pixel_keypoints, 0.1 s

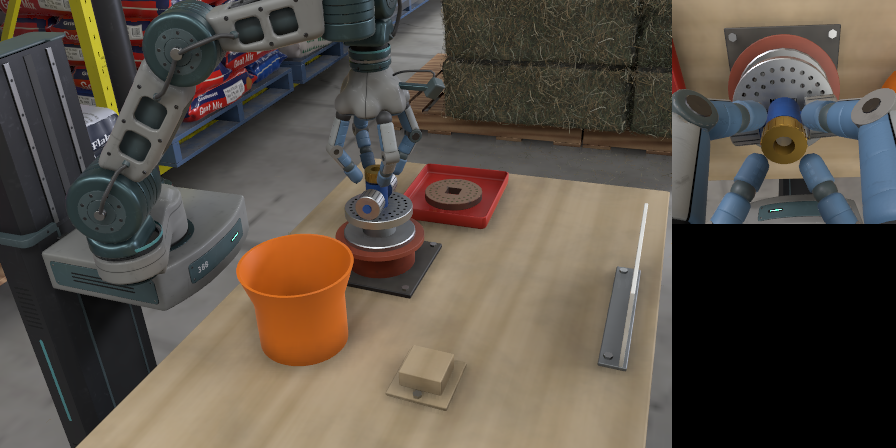R 61 -86 1034, 8 87 49, -95 21 -23, 44, tips 0 -31 158, 31 0 157, 0 31 157, -31 0 157. Base. Camera 605, -8 -87 -48

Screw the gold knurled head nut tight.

R535303500557409500520420501t500503500i498500500m500498500r502500500 B500500500
